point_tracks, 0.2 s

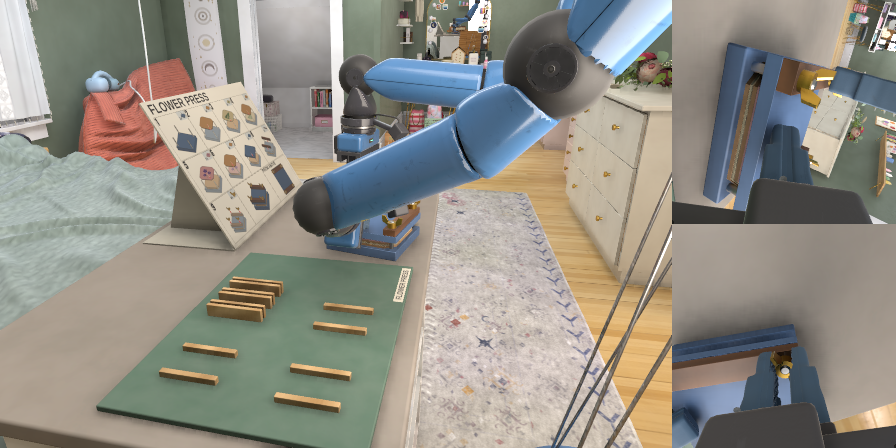R 44 -61 968, 1 93 37, 45 -33 83, 14. L 43 -3 857, 28 9 96, 11 -99 6, 0. Base. Camera 362, -2 -93 -36
0: (357.9, 131.8, 0.924)
1: (353.9, 194.7, 0.953)
2: (360.9, 189.9, 0.982)
10: (341.1, 214.0, 0.742)
11: (359.9, 215.7, 0.857)
12: (358.7, 226.9, 0.856)
base: (0.000, 0.000, 0.000)

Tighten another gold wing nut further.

0: (357.1, 133.0, 0.924)
1: (354.1, 195.2, 0.958)
2: (361.2, 192.0, 0.976)
10: (342.8, 220.8, 0.746)
11: (360.3, 224.0, 0.862)
12: (359.0, 235.5, 0.860)
